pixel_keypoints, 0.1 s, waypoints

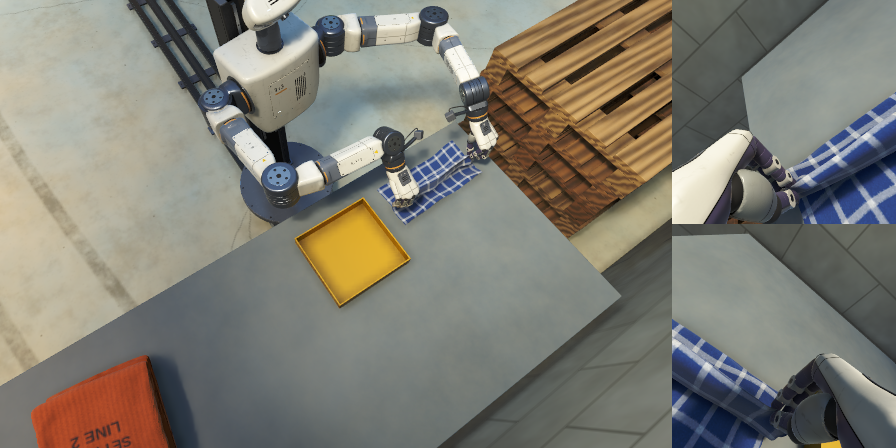R 213 -81 1281, -2 40 92, 56 76 -32, 0, tips 15 40 125, 21 53 126, 4 50 126, -13 47 122, -28 49 109. L 452 -229 1351, -2 40 92, -57 -76 32, 0, tips 15 -36 125, 20 -50 125, 4 -52 125, -13 -47 122, -28 -49 110. Base. Camera 2006, 2 -40 -91

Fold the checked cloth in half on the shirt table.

R576433491566457492570465492t501519493i499490496m500493496r500500500l500500500 L649363492634392493638399493t502478492i500509496m501505498r500500500l500500500 B500500500
